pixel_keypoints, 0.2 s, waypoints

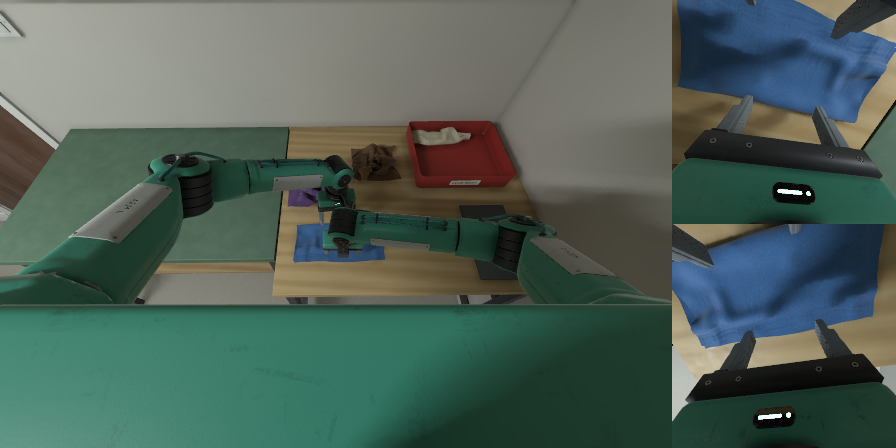R 20 83 833, 0 38 93, 100 0 0, 85. L 2 -14 883, 0 61 79, -99 10 -8, 85. Base. Head 0 60. Camera 815, 0 -50 -87

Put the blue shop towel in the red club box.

R505519505488538504521538505 L501457507485494509516494502 B499501500 E500500
